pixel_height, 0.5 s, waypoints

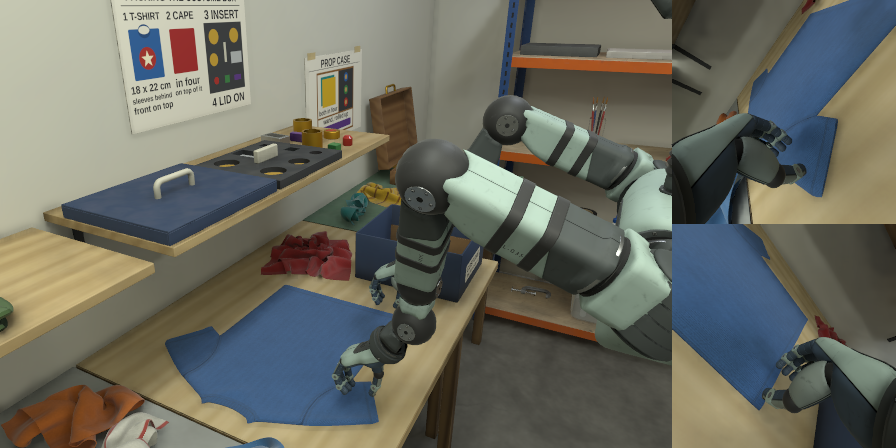R 118 643 1055, 1 100 0, -88 1 48, 30, tips 12 18 104, 18 61 105, 3 61 105, -10 61 102. L 44 640 758, 0 100 0, 88 0 -48, 30, tips 13 -18 105, 18 -61 105, 4 -61 105, -10 -61 102. Base. Camera 693, 0 39 92, 100 0 0

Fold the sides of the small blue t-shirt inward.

R386313015500500500501t500500500i500499500m500501500r500500500 L359400017501499501499t500500499i500500500m500500500r500500500 B500500500
